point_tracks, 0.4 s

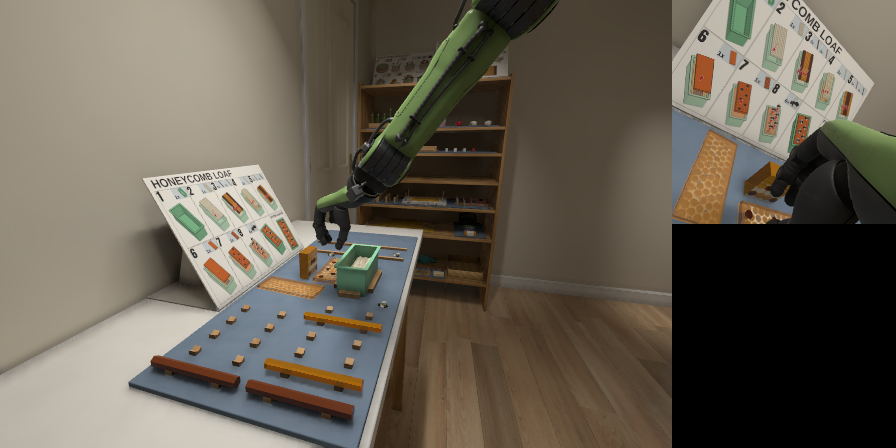R -8 37 686, -2 89 46, -75 -32 57, 20, tips 15 29 125, 24 64 125, 6 65 125, -10 41 66. Base. Camera 330, -1 -97 -25
0: (332.6, 187.9, 0.630)
1: (338.5, 243.2, 0.674)
2: (324.6, 236.7, 0.698)
3: (0.015, 0.029, 0.125)
4: (0.024, 0.064, 0.125)
5: (0.006, 0.065, 0.125)
6: (-0.010, 0.041, 0.066)
base: (0.000, 0.000, 0.000)

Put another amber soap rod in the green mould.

0: (333.8, 208.2, 0.548)
1: (331.9, 271.5, 0.587)
2: (322.9, 259.8, 0.618)
3: (0.014, 0.029, 0.125)
6: (-0.010, 0.041, 0.065)
